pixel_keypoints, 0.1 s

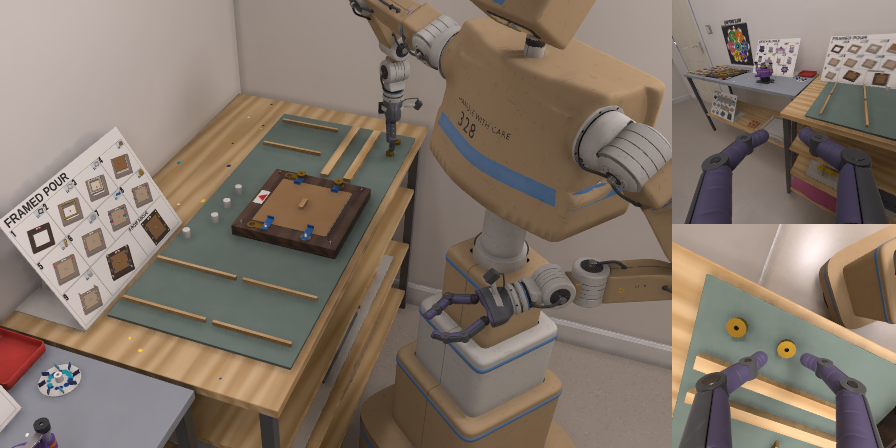R 162 -242 2098, -1 79 61, 5 61 -79, 38, tips 0 -27 146, 0 27 147. L 189 191 1341, -95 31 3, -17 -60 78, 34, tips 0 25 146, 0 -25 146. Base. Camera 1937, 1 -79 -61

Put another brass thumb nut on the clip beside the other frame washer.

R555326501i500500500 L657619500593631502601665498 B500500500
